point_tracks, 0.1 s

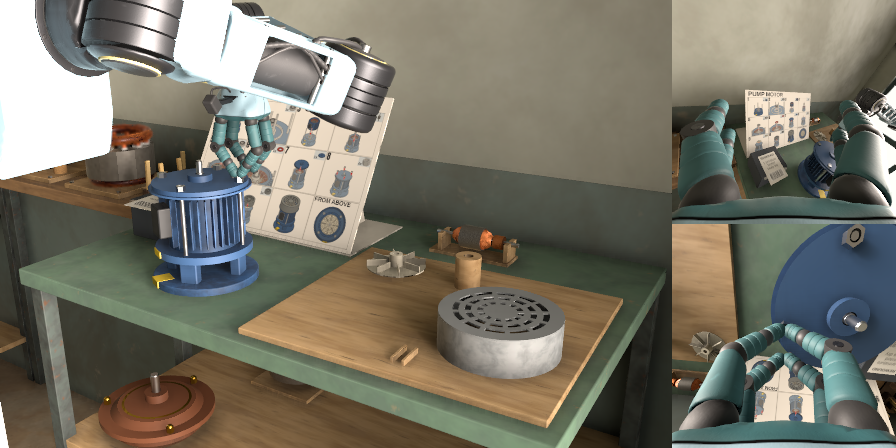R -147 -92 1167, 1 95 31, -90 -12 41, 0, tips 20 -6 130, 19 8 130, -19 5 131, -19 -5 131. L -515 -356 1289, 93 -6 35, 35 -2 -94, 112, tips 19 66 131, 19 -66 131, -19 -66 131, -19 66 131. Base. Camera 472, -1 -95 -32
0: (239.9, 90.9, 1.129)
1: (249.1, 166.5, 1.163)
2: (238.5, 165.4, 1.171)
3: (0.020, -0.006, 0.130)
4: (0.019, 0.008, 0.130)
5: (-0.019, 0.005, 0.131)
6: (-0.019, -0.005, 0.131)
10: (-29.3, 20.2, 1.247)
11: (44.8, 12.3, 1.228)
12: (46.4, 33.0, 1.351)
13: (0.019, 0.066, 0.131)
14: (0.019, -0.066, 0.131)
15: (-0.019, -0.066, 0.131)
16: (-0.019, 0.066, 0.131)
base: (0.000, 0.000, 0.000)

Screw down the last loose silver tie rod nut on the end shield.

0: (238.6, 90.6, 1.130)
1: (248.3, 166.0, 1.165)
2: (236.9, 165.0, 1.172)
3: (0.019, -0.011, 0.130)
4: (0.019, 0.011, 0.130)
5: (-0.019, 0.010, 0.131)
6: (-0.019, -0.010, 0.131)
10: (-29.0, 20.2, 1.248)
11: (45.1, 12.4, 1.229)
12: (46.7, 33.1, 1.352)
